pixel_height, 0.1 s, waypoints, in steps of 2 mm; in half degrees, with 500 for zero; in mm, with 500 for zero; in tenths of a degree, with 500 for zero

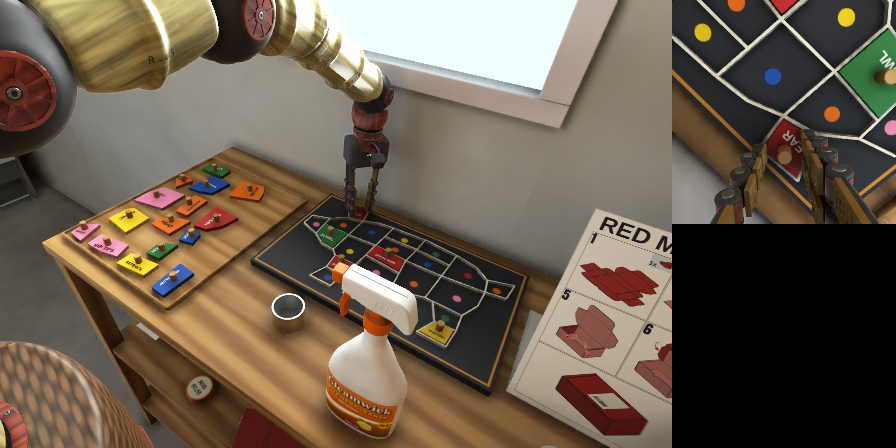R 90 545 761, 1 100 0, -96 1 -28, 34. Base. Camera 1450, 4 63 78, 100 -6 0

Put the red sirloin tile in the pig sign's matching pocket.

R359202453500499500500 B499500500
